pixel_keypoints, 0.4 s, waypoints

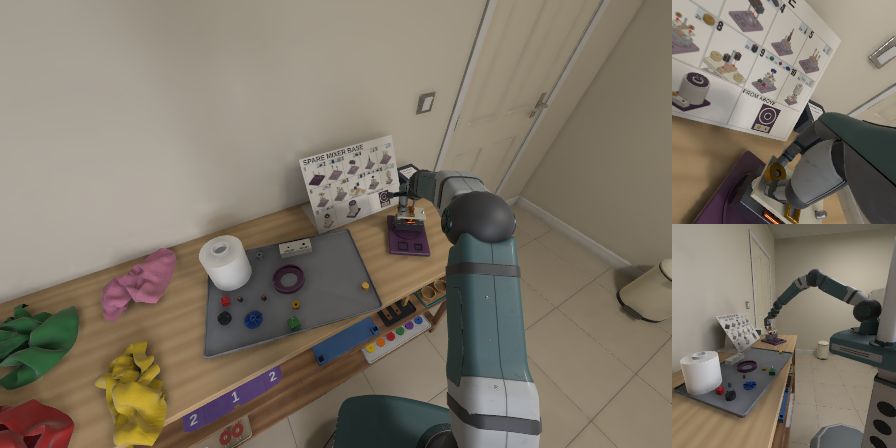R 245 -60 971, -1 69 73, 11 -72 68, 9, tips 14 30 125, 16 65 126, 6 44 71. Base. Camera 780, 0 -70 -71

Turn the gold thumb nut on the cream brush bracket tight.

R570437500564481496563470504t500495499i500505499m500500500 B500500500
